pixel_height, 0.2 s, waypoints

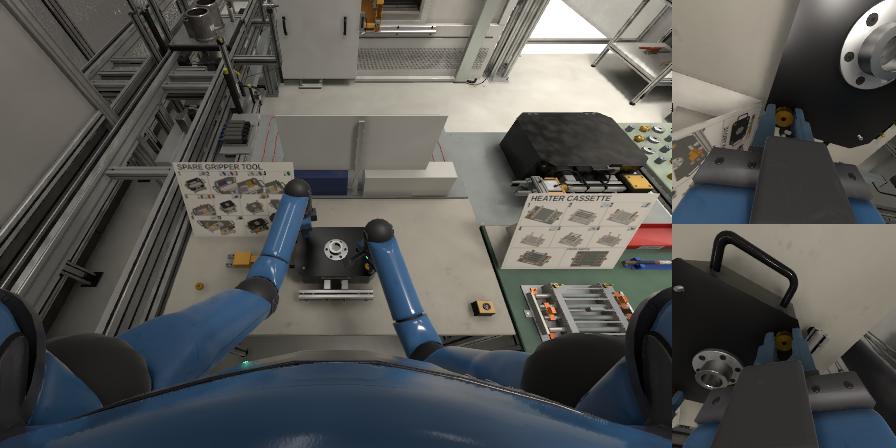R 110 799 333, 0 100 0, 63 0 -77, 25. L -110 798 469, 0 100 0, 18 0 -98, 25. Base. Head 0 58. Camera 906, 0 85 53, 100 0 0

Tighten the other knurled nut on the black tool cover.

R368265107500554500487 L305230108500554500487 B500500500 E500500
